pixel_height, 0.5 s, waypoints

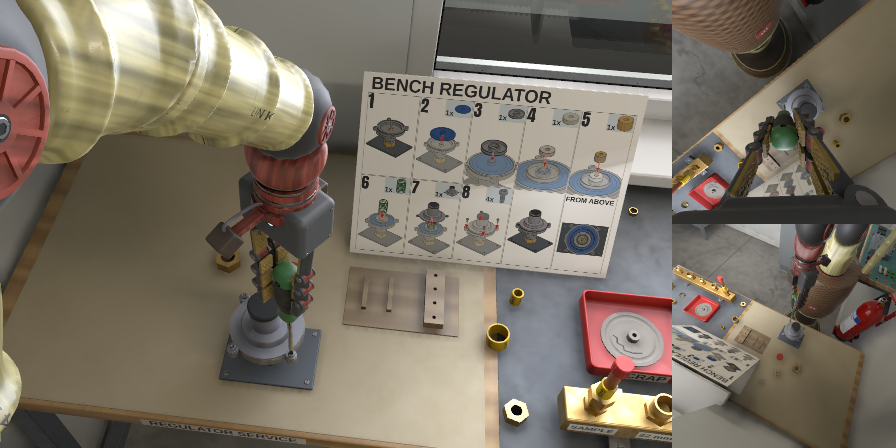R -54 696 442, -5 100 -3, -74 -1 67, 30. Camera 950, 0 79 61, 100 -1 0

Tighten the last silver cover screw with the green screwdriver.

R281284268501485499491
